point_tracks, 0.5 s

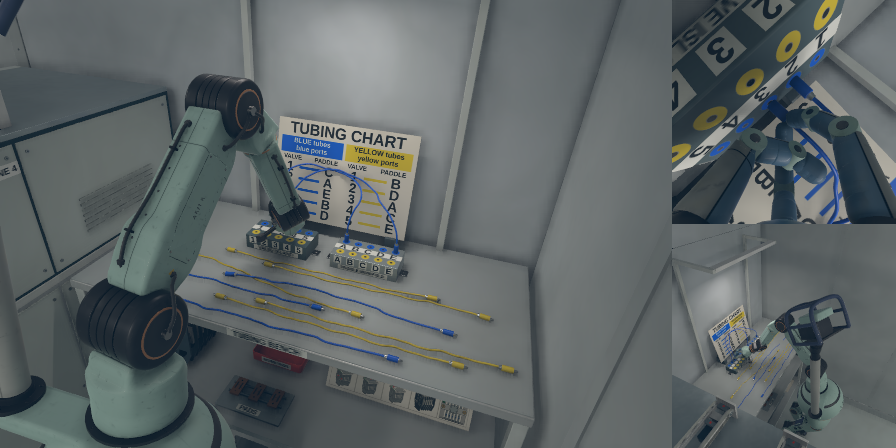R -144 -9 1295, -14 8 99, -14 -99 6, 15, tips 0 28 100, 9 6 144, -7 4 144. Base. Camera 712, 4 -87 -49
0: (287.2, 216.2, 1.176)
1: (286.7, 225.9, 1.294)
2: (285.1, 214.1, 1.296)
3: (0.000, 0.028, 0.100)
4: (0.009, 0.006, 0.144)
5: (-0.007, 0.004, 0.144)
base: (0.000, 0.000, 0.000)

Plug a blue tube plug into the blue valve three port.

0: (287.5, 216.4, 1.179)
1: (287.0, 226.0, 1.296)
2: (285.5, 215.3, 1.298)
3: (0.000, 0.028, 0.099)
4: (-0.003, -0.001, 0.136)
5: (0.010, -0.003, 0.132)
